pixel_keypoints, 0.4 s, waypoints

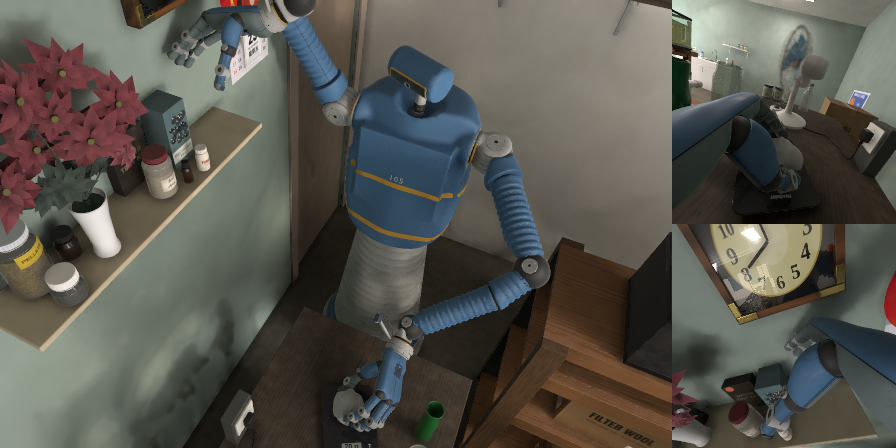R -356 -404 1260, -55 83 9, -73 -53 42, 154, tips 26 -17 196, 37 167 199, 7 168 200, -22 168 194. L 39 562 1519, -78 59 22, -19 -55 81, 80, tips 27 -19 198, 37 -122 200, 7 -128 200, -22 -122 194. Camera 2590, 6 -67 -74

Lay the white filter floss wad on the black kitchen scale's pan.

R387206500383286500342246500 L542737500507739511517798488t499519499i500474500m500478499r500474500
